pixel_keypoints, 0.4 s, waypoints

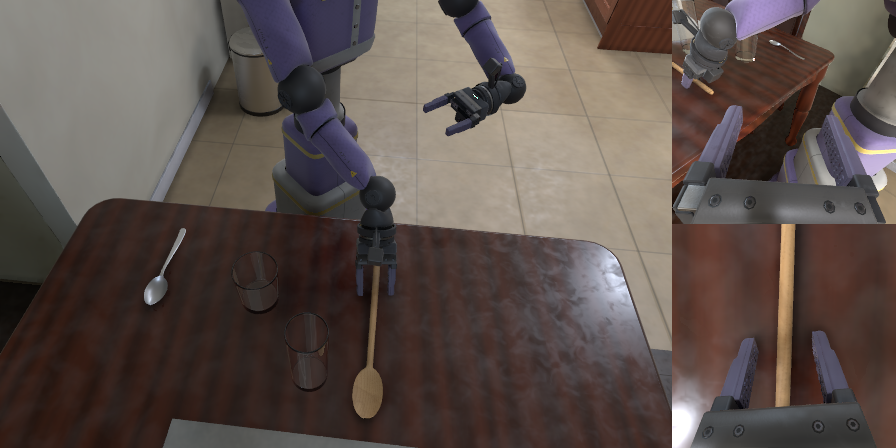R 73 119 883, 0 96 27, -100 1 -3, 46. L 211 -214 963, -88 41 -24, -47 -71 52, 68. Camera 765, 1 -65 -76

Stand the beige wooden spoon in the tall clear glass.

R539501500545594500530594501 L650311500590323500615361500
